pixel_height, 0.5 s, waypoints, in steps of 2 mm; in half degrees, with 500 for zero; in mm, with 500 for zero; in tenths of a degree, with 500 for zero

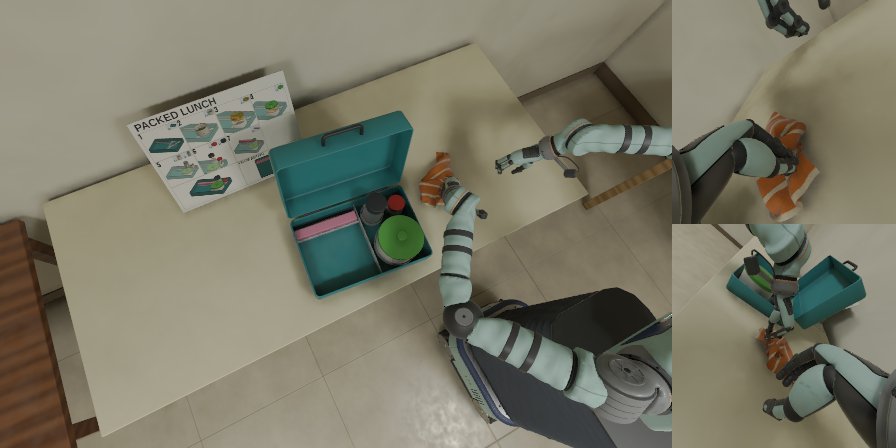R 555 920 485, 0 100 0, -100 0 7, 28, tips 13 19 105, 18 59 106, 4 59 105. L 392 1004 438, 1 100 3, -13 3 -99, 0, tips 12 -38 105, 20 -41 105, 4 -39 105. Base. Camera 1823, 5 95 32, 100 -5 0

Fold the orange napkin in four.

R511170452495508503514t500492500i500508500m500508500 L447192419500500500500t502487495i497509496m500504498 B500500500
